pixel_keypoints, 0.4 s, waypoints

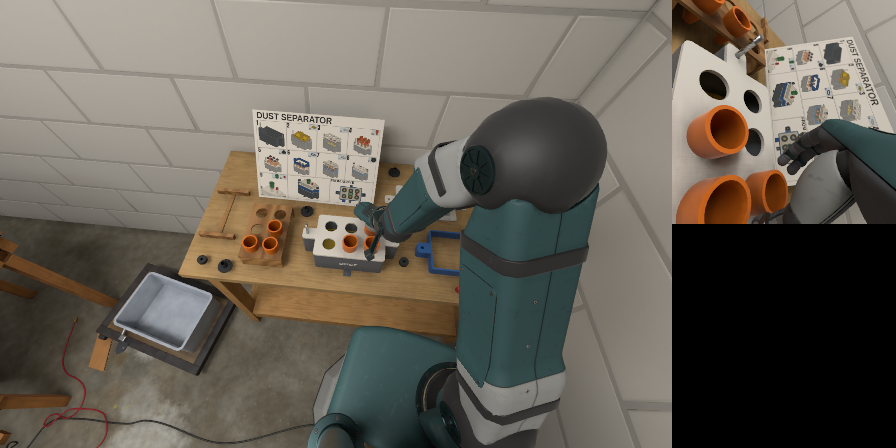R 103 1 820, 27 32 91, -60 -68 42, 59, tips 15 10 125, 21 84 126, 4 84 126. Base. Head 21 58. Camera 826, 0 -53 -85

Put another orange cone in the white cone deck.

R506466444524506451503477455t500496500i500504500m500504500 B500500500
